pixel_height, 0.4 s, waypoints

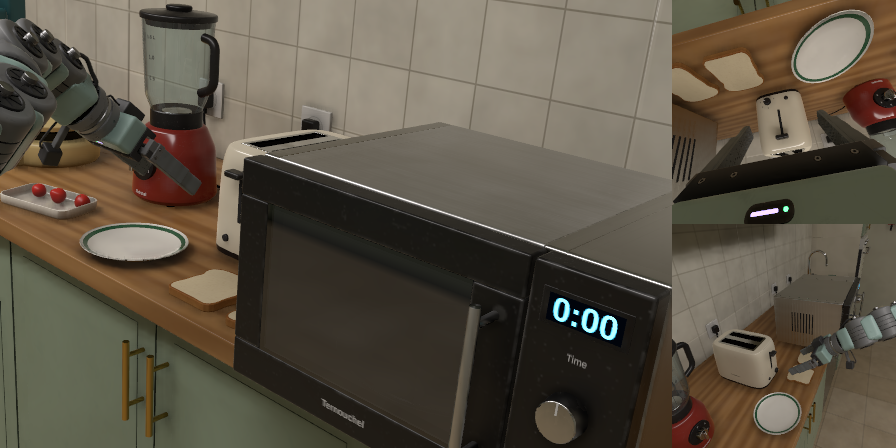R -226 372 1254, 52 64 57, -74 0 67, 110. Base. Camera 543, 3 32 95, 100 -8 0

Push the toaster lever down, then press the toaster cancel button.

done
